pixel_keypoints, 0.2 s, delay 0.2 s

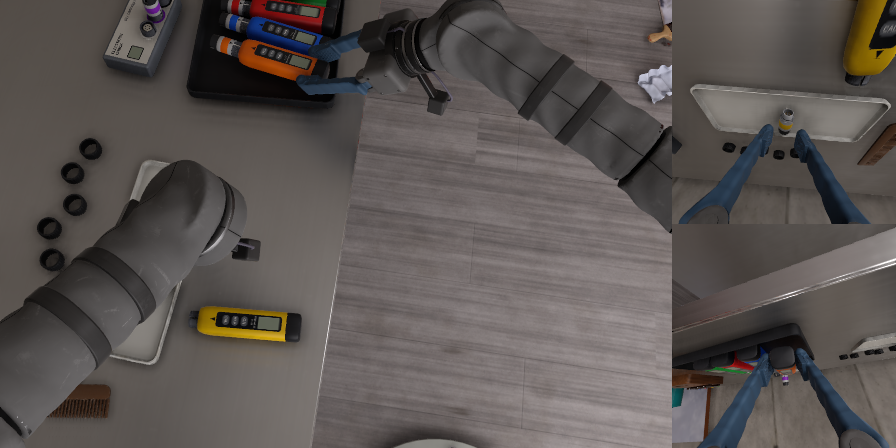R -28 -217 873, -73 -2 68, -32 89 -32, 34. L -253 29 789, -48 15 86, -30 90 -33, 34. Camera 798, 1 -34 -94

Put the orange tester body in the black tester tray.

R545236536483247526479264540 L326519526294565524311509523
